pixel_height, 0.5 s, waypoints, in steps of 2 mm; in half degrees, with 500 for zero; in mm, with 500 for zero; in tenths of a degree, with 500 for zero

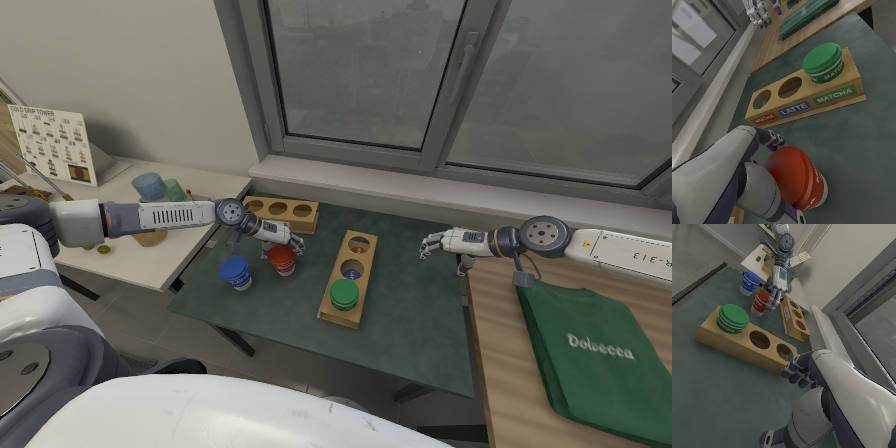R 271 501 316, -12 99 7, -85 -14 52, 73, tips 15 3 125, 21 91 126, 4 91 125, -13 91 122, -27 93 108. L -170 591 408, 0 100 0, -98 0 -19, 96, tips 15 12 123, 24 -106 124, 6 -106 125, -10 -41 66, -21 -40 59. Base. Camera 1396, 0 74 67, 100 0 0

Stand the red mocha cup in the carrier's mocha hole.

R439263448500500500499t500500500i500500500r500500499l500500500 L282255399500500500498t500492502i500509501m500506500r500500500l500500500 B500500500
